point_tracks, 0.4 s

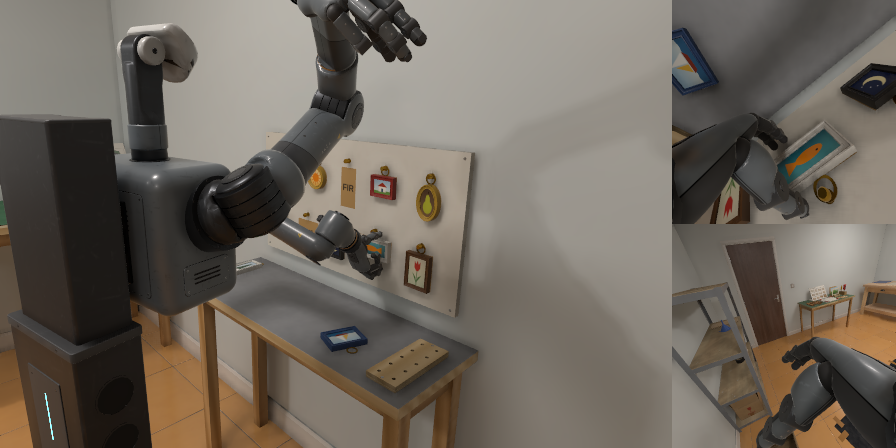R 73 -214 543, 68 68 25, 8 27 -96, 96, tips 17 -10 123, 29 104 124, 6 104 124, -13 40 66. L 116 80 1268, 71 -14 69, 5 -97 -25, 81, tips 17 3 123, 28 -94 125, 6 -94 124, -13 -40 67. Base. Camera 596, 2 -96 -26
0: (327.3, -35.4, 0.512)
1: (386.2, 51.5, 0.598)
2: (406.9, 41.0, 0.487)
3: (0.017, -0.010, 0.123)
4: (0.029, 0.104, 0.124)
5: (0.006, 0.104, 0.124)
6: (-0.013, 0.040, 0.066)
10: (346.6, 259.5, 1.185)
11: (377.2, 234.0, 1.255)
12: (374.6, 268.1, 1.280)
13: (0.017, 0.003, 0.123)
14: (0.028, -0.094, 0.125)
15: (0.006, -0.094, 0.124)
16: (-0.013, -0.040, 0.067)
base: (0.000, 0.000, 0.000)

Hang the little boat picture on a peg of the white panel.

0: (326.8, -35.7, 0.512)
1: (385.8, 51.4, 0.598)
2: (406.4, 40.8, 0.487)
3: (0.017, -0.011, 0.123)
5: (0.006, 0.105, 0.124)
10: (336.3, 259.4, 1.148)
11: (367.8, 237.4, 1.231)
12: (364.7, 276.4, 1.239)
13: (0.017, 0.005, 0.124)
14: (0.028, -0.100, 0.125)
15: (0.006, -0.099, 0.124)
